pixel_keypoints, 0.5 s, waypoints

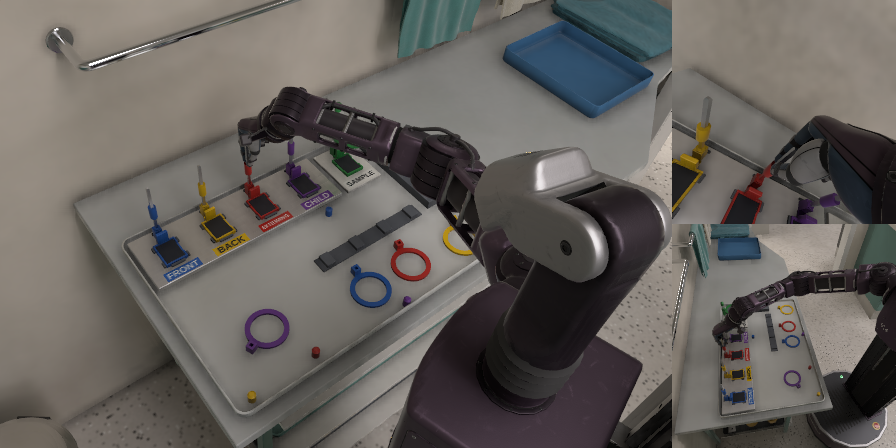R -166 -124 1165, -20 69 70, -52 -68 52, 0, tips 13 32 105, 14 46 106, 6 36 59, -8 34 52, -18 33 48. Base. Camera 1684, 7 -65 -76

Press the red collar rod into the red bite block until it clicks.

R417321499414404498410394498t500504499i500496499m500500500r500500500l500500500 B500500500
